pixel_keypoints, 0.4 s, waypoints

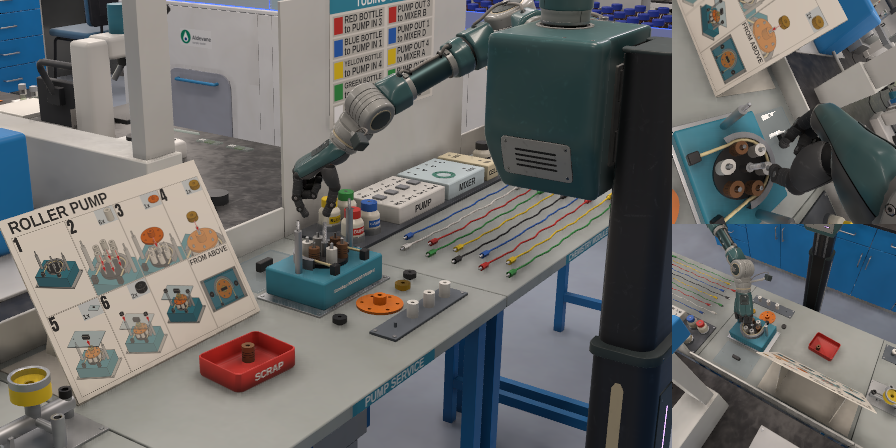R -38 -26 1901, 3 90 43, -100 2 3, 13, tips 15 27 124, 16 66 125, 6 43 74, -9 40 66, -21 39 59. Base. Camera 768, 0 -94 -33

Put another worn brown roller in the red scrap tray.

R467410482482497484470494490t500500500i500500500m500500500r500500500l500500500 B500500500
